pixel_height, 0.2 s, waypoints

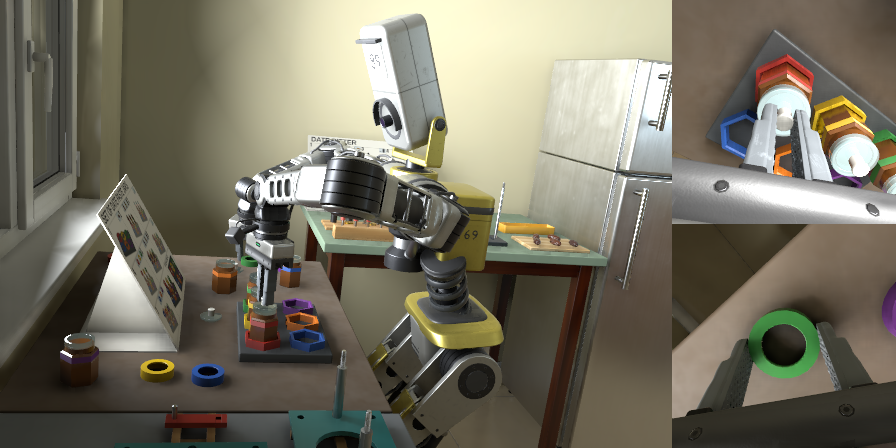R -189 525 1705, 6 98 20, 95 0 -30, 56. L -94 425 1138, 0 100 0, -54 0 84, 14. Base. Camera 544, 2 23 97, 99 -10 0

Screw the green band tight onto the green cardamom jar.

R250257017500500500488 L264296118500500500493 B500500500
